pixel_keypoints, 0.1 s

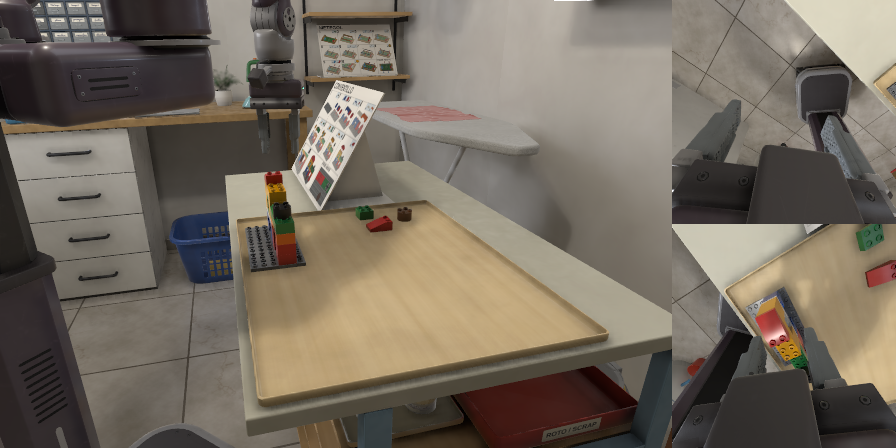R -107 -150 872, 1 93 37, 100 1 -5, 46. L -411 -362 1072, 2 93 36, 68 26 -69, 94. Base. Camera 362, -2 -93 -37

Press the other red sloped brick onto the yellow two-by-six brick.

R455293505442389509475390499 L320189500338273500318271500 B500500500
